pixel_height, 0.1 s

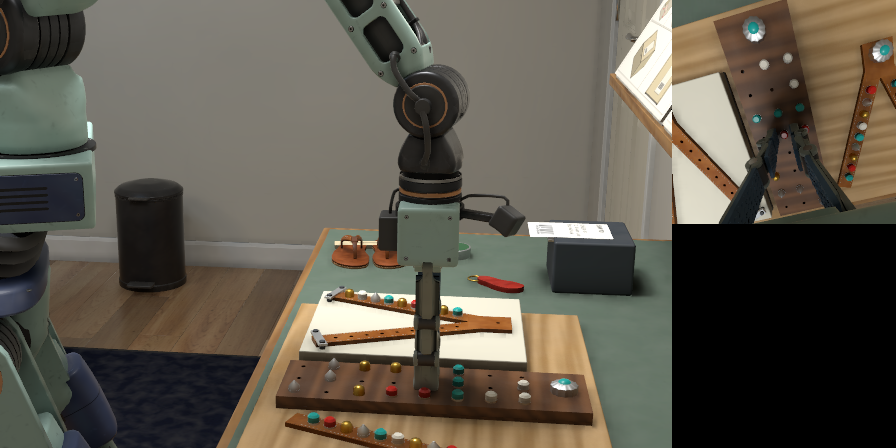R 97 449 1052, 1 100 -1, -12 -1 -99, 20. Base. Camera 498, 0 27 96, 100 0 0

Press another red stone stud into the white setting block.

R426364049500500500480 B500500500
